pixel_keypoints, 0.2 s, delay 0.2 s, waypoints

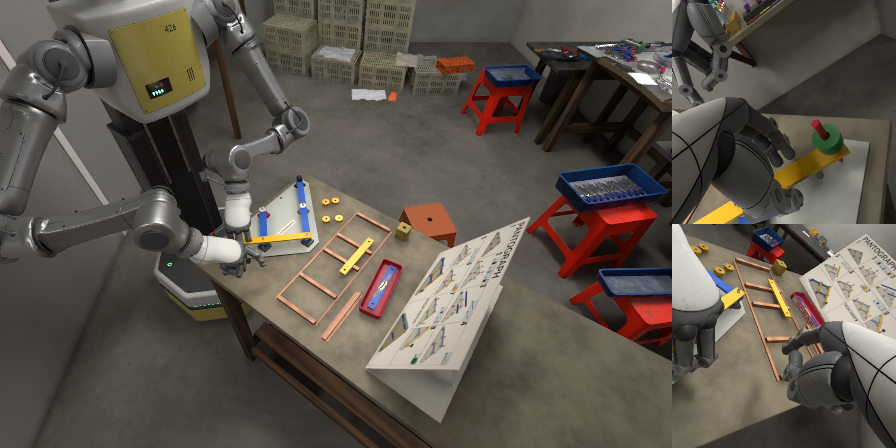R -249 118 840, -3 66 75, 99 -10 12, 0, tips 27 86 101, 31 118 131, 6 44 70, -11 41 63. L -278 50 977, -6 67 74, -17 -74 65, 33, tips 14 -25 134, 26 -74 135, 7 -75 135, -11 -45 66. Base. Camera 822, 3 -66 -75

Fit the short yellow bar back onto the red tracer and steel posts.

R388524501393571500405568501t500500501i500500500m501500499r500500501 L395481500402516497402534503t500500500i500500500m500499500r500501504 B500500500
